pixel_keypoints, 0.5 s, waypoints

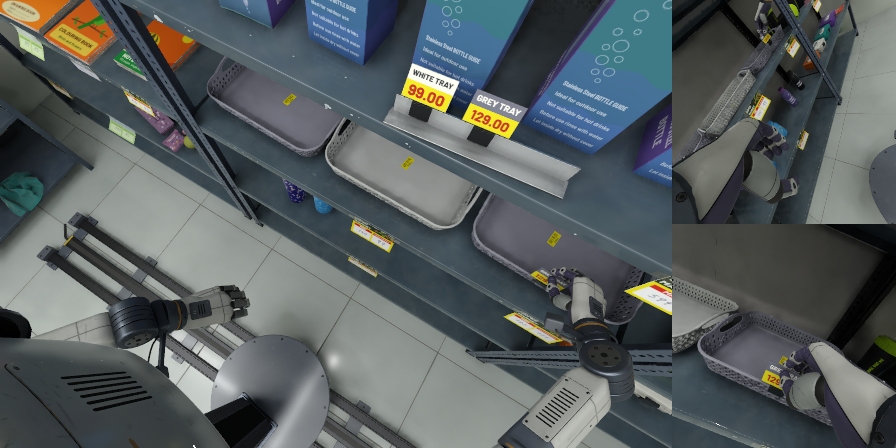R 456 133 775, -12 -3 99, 55 -83 4, 0, tips 21 61 111, 21 71 126, 4 69 125, -12 69 122, -28 71 110. L -244 209 835, 9 25 96, -96 29 2, 41, tips 15 -19 124, 21 -75 126, 4 -74 125, -12 -75 122, -27 -77 109. Base. Camera 1767, -2 -34 -94

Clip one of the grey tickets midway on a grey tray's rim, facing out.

R754610508t500509493i500491499m500496499r500501500l500500500 L372633500383638500406628500t500500500i500500500m500500500r500500500l500500499 B500500500
